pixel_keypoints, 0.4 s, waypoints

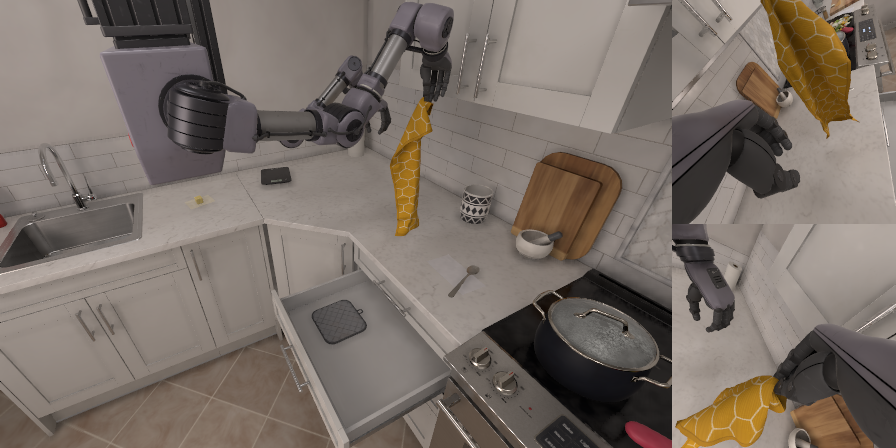R 271 -377 949, 6 80 59, 39 -56 73, 0, tips 14 43 124, 21 54 126, 5 48 126, -11 47 122, -28 49 109. L 147 -354 1197, 3 84 54, -91 -20 37, 28, tips 15 -26 124, 22 -68 125, 5 -69 125, -13 -69 122, -33 -69 109. Base. Camera 1052, -3 -84 -53

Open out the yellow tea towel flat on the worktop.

R594244501589312501590310501t503521491i499486494m500493496r499501500l500500500 L539308500531357502545359498t500500500i500500500m500500500r500500500l500500500 B500500500
